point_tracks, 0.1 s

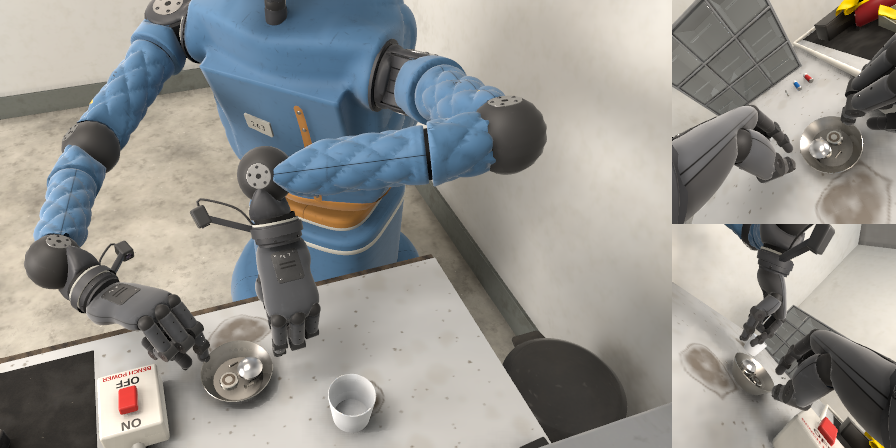R -190 172 769, 53 82 22, 69 -27 -67, 6, tips 16 30 124, 25 62 125, 6 44 75, -13 40 67. L -73 153 791, -5 76 65, -38 -61 69, 0, tips 17 -35 124, 25 -59 125, 6 -44 75, -13 -40 67. Camera 705, 0 -73 -68
0: (132.9, 282.0, 0.743)
1: (183.6, 356.9, 0.778)
2: (194.1, 354.6, 0.761)
3: (0.016, 0.030, 0.124)
4: (0.025, 0.062, 0.125)
5: (0.006, 0.044, 0.075)
6: (-0.013, 0.040, 0.067)
10: (278.9, 274.5, 0.713)
11: (277.7, 332.2, 0.798)
12: (282.4, 343.5, 0.784)
13: (0.017, -0.035, 0.124)
14: (0.025, -0.059, 0.125)
15: (0.006, -0.044, 0.075)
16: (-0.013, -0.040, 0.067)

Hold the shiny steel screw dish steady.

0: (132.3, 281.0, 0.743)
1: (182.9, 356.0, 0.778)
2: (193.5, 353.7, 0.761)
3: (0.017, 0.030, 0.124)
4: (0.024, 0.062, 0.125)
6: (-0.013, 0.041, 0.067)
10: (278.9, 274.4, 0.713)
11: (277.6, 332.2, 0.797)
12: (282.4, 343.5, 0.784)
13: (0.017, -0.034, 0.124)
16: (-0.013, -0.040, 0.066)
